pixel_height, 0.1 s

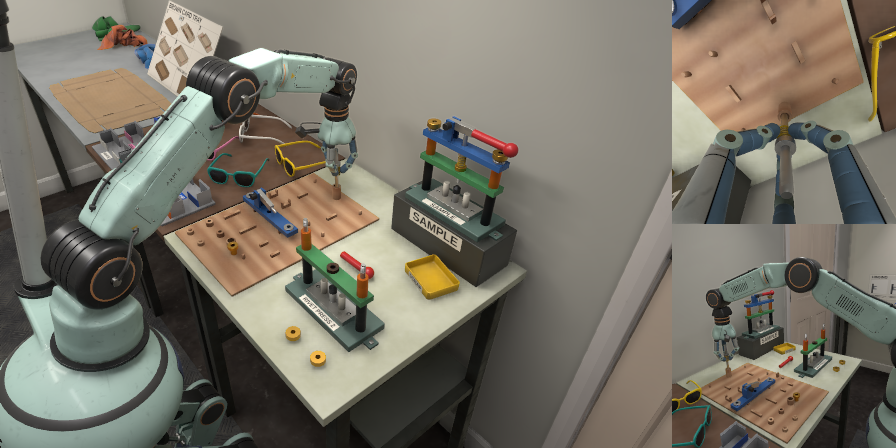R 3 719 1159, 1 100 0, 36 -1 93, 12, tips 0 -14 146, 12 7 146, -12 7 146. Base. Camera 813, 0 61 79, 100 0 0

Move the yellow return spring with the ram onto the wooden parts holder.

R336170088500500500488t500511495i483492490m515492491 B500500500
